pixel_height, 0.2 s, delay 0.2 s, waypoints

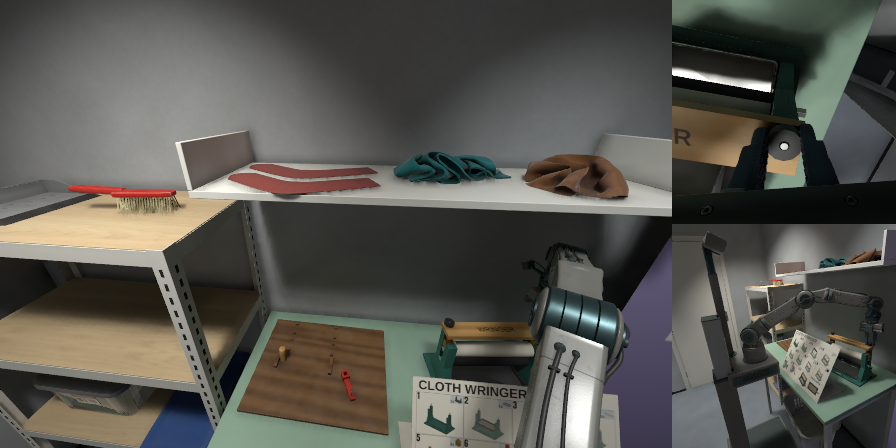R 606 575 545, 1 100 -1, 96 0 26, 26. Base. Camera 808, 0 42 91, 100 0 0

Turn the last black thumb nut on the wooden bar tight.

R536320233500500500474 B500500500
